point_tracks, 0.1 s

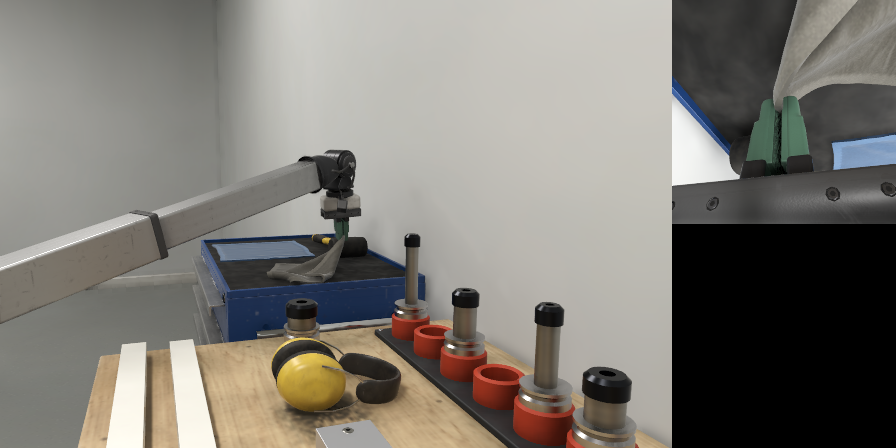R 15 29 1435, 5 98 21, -97 9 -21, 3. Camera 369, 0 -99 -14
0: (338.6, 188.1, 1.410)
1: (345.1, 233.7, 1.437)
2: (336.5, 234.5, 1.433)

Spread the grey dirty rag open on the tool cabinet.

0: (342.1, 195.3, 1.418)
1: (350.7, 238.8, 1.456)
2: (343.2, 240.0, 1.453)
